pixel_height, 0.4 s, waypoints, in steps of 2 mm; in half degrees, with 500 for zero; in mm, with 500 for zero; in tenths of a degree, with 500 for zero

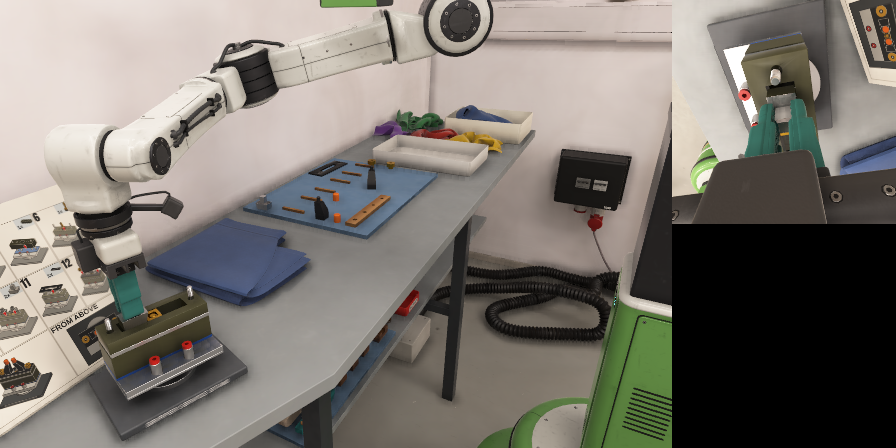R -309 396 592, 2 100 1, -65 0 76, 14. Base. Camera 1397, -1 42 91, 100 3 0

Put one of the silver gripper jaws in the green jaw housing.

R128305499500500500486 B500500500
